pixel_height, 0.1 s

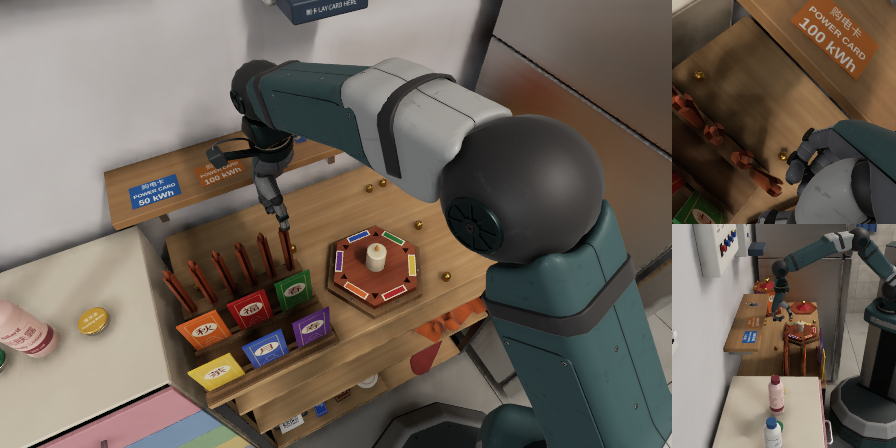R -100 524 399, 27 80 -54, -36 60 71, 16, tips 15 37 124, 23 66 97, 4 69 103. Base. Camera 730, -1 80 60, 100 1 0

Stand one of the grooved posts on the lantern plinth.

R283228180500500500501t500500500i500500500m500500500 B500500500
